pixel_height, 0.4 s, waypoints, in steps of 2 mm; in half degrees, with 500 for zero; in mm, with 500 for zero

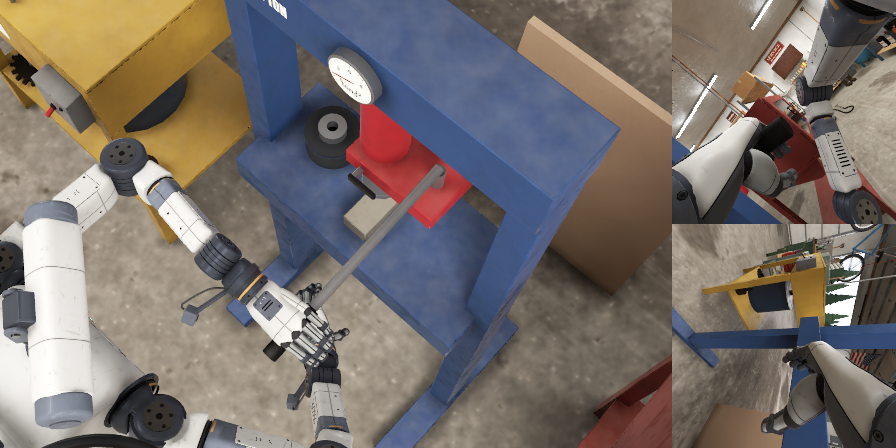R -49 1724 496, 43 73 53, -70 -11 71, 88, tips 15 -5 124, 21 98 126, 4 98 126, -13 99 122, -27 96 107. L -67 1421 344, 55 77 -31, -48 60 64, 24, tips 15 -28 124, 21 -66 125, 4 -66 125, -12 -68 122, -28 -70 110. Camera 2535, -2 93 37, 100 2 0

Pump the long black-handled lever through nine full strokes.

R326314405500499500501m500501500l499503498 L312351550502500498502t500501500i500499500m500499500r500500500l500500500
